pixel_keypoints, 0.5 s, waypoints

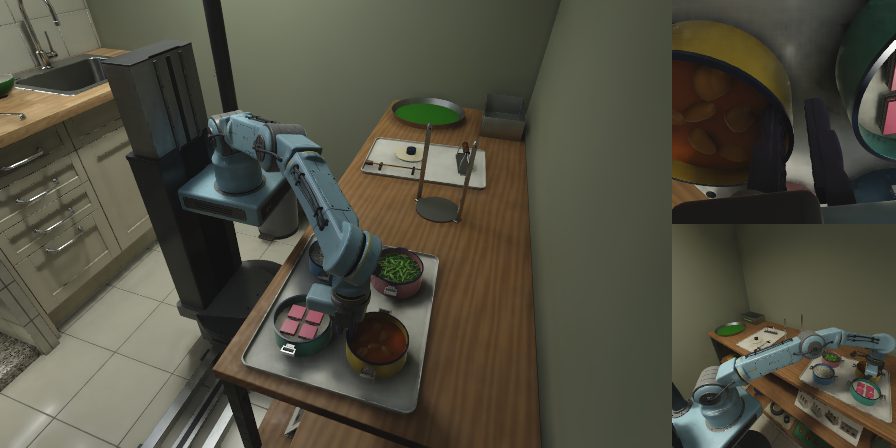R 26 200 733, 0 79 61, -95 -18 25, 13. Camera 659, 0 -79 -61

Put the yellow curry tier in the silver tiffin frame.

R513589500517657502506654498
